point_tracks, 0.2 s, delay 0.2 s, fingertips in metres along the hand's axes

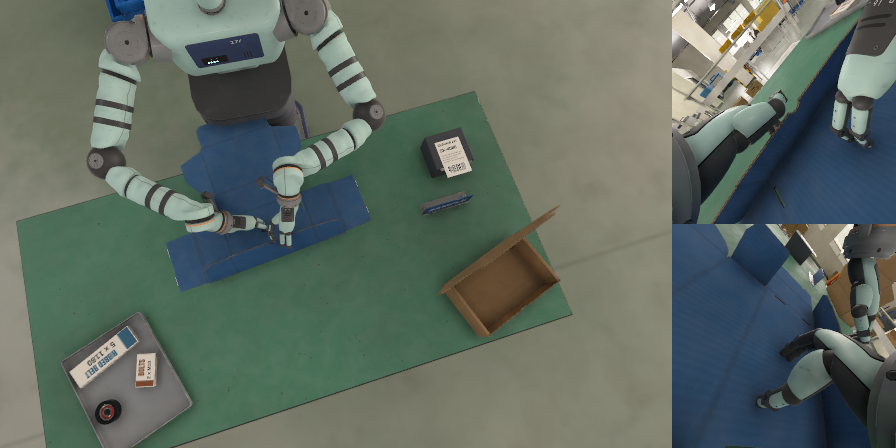R -254 11 1280, 1 25 97, 100 -3 0, 61, tips 14 1 105, 18 74 106, 4 76 105. L -143 23 1234, -6 35 93, -5 -94 35, 0, tips 46 -76 57, 19 -71 89, 4 -71 94. Base. Camera 1259, 0 -25 -97
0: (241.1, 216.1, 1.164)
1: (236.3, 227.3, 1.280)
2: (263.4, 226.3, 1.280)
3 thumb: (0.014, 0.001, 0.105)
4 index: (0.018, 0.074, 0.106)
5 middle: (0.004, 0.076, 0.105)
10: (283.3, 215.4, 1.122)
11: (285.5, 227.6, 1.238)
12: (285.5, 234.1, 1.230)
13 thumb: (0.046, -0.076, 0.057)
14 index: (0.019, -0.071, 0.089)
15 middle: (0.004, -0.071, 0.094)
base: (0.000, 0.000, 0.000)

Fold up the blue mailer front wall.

0: (241.4, 217.5, 1.174)
1: (236.8, 228.5, 1.291)
2: (263.6, 227.5, 1.291)
3 thumb: (0.013, 0.004, 0.105)
4 index: (0.018, 0.076, 0.106)
5 middle: (0.004, 0.077, 0.105)
10: (282.0, 209.5, 1.146)
11: (284.2, 221.7, 1.262)
12: (284.2, 228.1, 1.255)
14 index: (0.019, -0.068, 0.088)
